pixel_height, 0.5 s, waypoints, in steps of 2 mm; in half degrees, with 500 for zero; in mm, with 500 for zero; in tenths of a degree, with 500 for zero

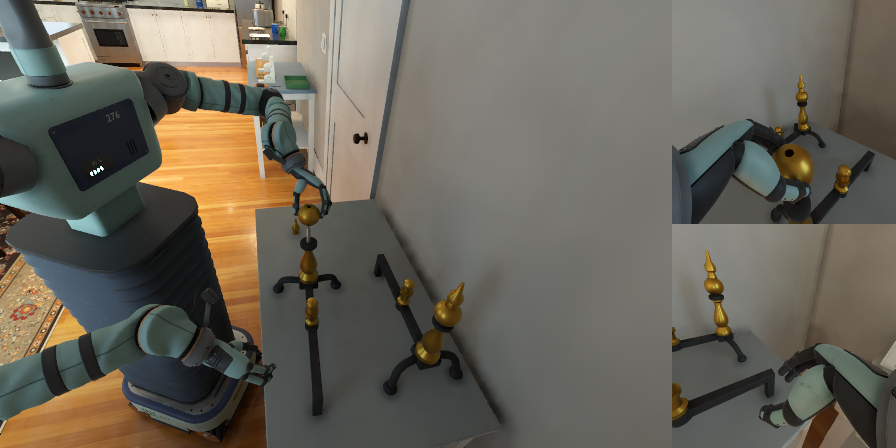R -111 603 289, 46 77 45, 70 0 -72, 44, tips 13 11 105, 18 67 106, 3 68 106. L -36 462 590, -6 80 -59, -99 1 11, 47, tips 14 -9 105, 18 -69 106, 3 -68 105. Base. Camera 1552, 4 64 77, 100 -6 0

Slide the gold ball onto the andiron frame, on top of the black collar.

R260357475500500500501t500500500i500500500 L308215539500500500485t502468492i500521496m501513497 B500500500
